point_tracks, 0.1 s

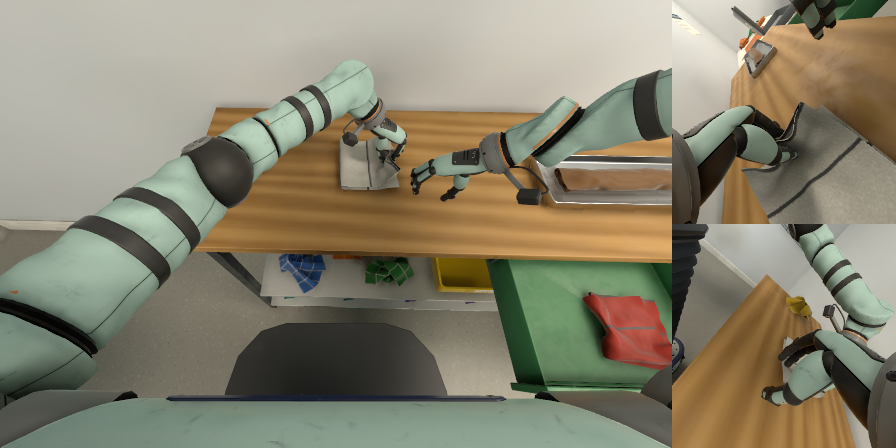R 186 -61 511, -11 47 87, -95 -31 5, 42, tips 12 12 104, 18 67 105, 3 66 105. L 121 -156 626, -1 46 89, -100 0 -1, 0, tips 13 -33 105, 18 -46 106, 3 -44 105. Base. Head 0 55. Camera 1355, 0 -47 -88
0: (463.1, 147.0, 0.406)
1: (445.4, 196.5, 0.510)
2: (414.8, 186.9, 0.513)
3: (0.012, 0.012, 0.104)
4: (0.018, 0.067, 0.105)
5: (0.003, 0.066, 0.105)
10: (396.4, 116.5, 0.519)
11: (381.3, 157.8, 0.626)
12: (389.7, 157.8, 0.626)
13: (0.013, -0.033, 0.105)
14: (0.018, -0.046, 0.106)
15: (0.003, -0.044, 0.105)
base: (0.000, 0.000, 0.000)
head: (0.001, 0.959)

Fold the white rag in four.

0: (463.2, 147.0, 0.406)
1: (445.6, 196.6, 0.510)
2: (414.8, 186.8, 0.513)
3: (0.013, 0.012, 0.104)
4: (0.018, 0.066, 0.105)
10: (398.3, 117.3, 0.520)
11: (385.0, 158.4, 0.627)
12: (395.1, 157.8, 0.626)
13: (0.013, -0.032, 0.104)
14: (0.018, -0.047, 0.105)
15: (0.003, -0.048, 0.105)
head: (-0.001, 0.959)
